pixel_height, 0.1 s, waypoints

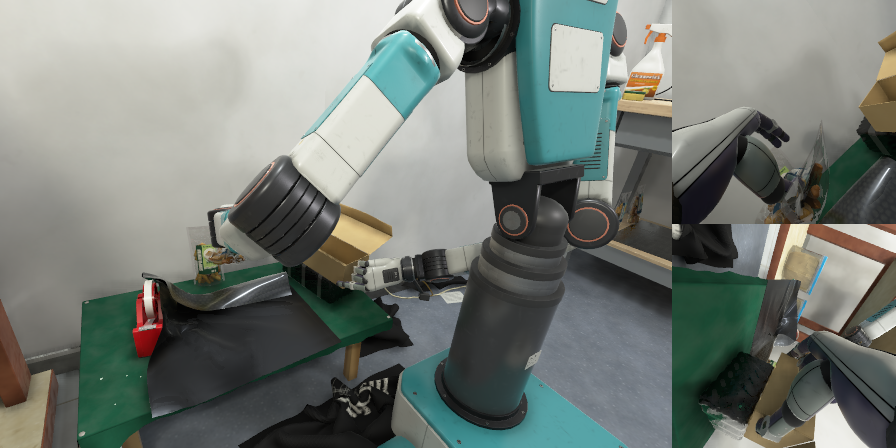R 81 525 810, -65 34 68, -72 0 -69, 58, tips 15 -6 122, 16 101 120, 7 33 70, -8 28 65, -16 31 56. L -220 420 807, -12 87 49, 22 50 -84, 55, tips 15 -12 122, 24 -81 123, 6 -81 123, -9 -32 78, -18 -32 70. Camera 622, 3 42 91, 100 -6 0

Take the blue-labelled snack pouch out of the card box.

R353276097500498500485t500514501i500491502m500500500r500500498l501500501 L211219219502506501497t499497500i500501500m500501500r500500499l500499501
